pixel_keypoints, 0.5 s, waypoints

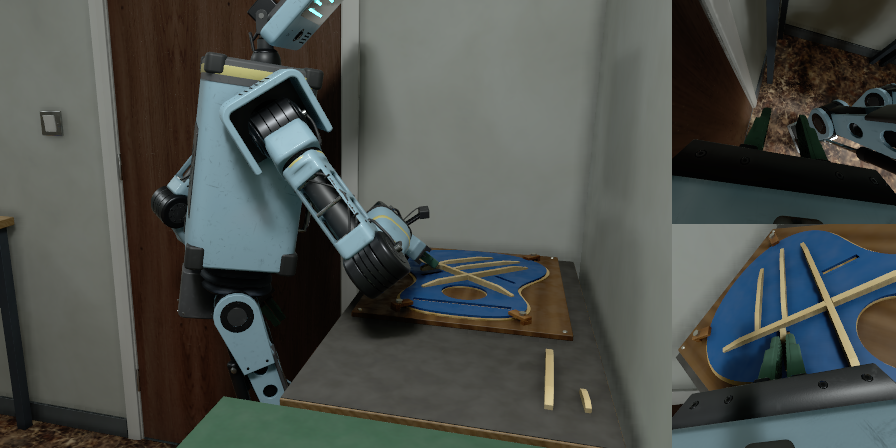R 239 94 1531, 67 49 56, 42 37 -83, 8. L -177 293 1873, 62 78 1, -28 23 -93, 36. Base. Camera 1360, 0 -97 -24

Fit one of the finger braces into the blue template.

R565528500593559498597564502 L418595500 B500500500
